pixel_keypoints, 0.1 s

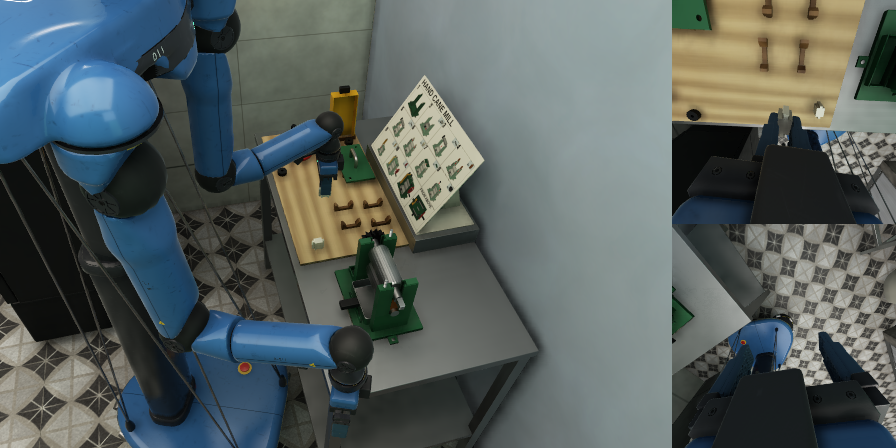R 13 360 1074, -6 68 73, -12 73 -68, 94. L -32 -105 1573, -6 67 74, 13 74 -66, 18. Base. Camera 1253, 6 -68 -73

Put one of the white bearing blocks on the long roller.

R510727500508730500502812500 L501409466499460471497454463 B500500500
